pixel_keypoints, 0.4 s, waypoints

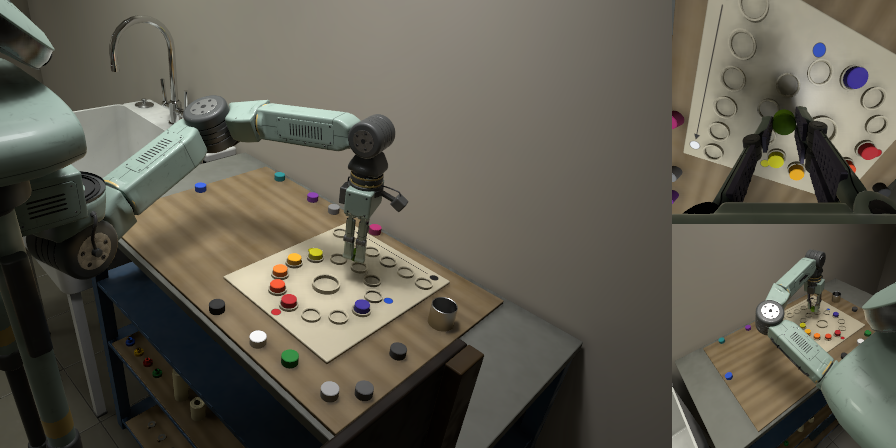R 45 50 1089, -8 86 51, -37 44 -81, 28. Base. Camera 678, 9 -86 -51

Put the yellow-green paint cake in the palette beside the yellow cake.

R509446546508514539500526547 B500500500
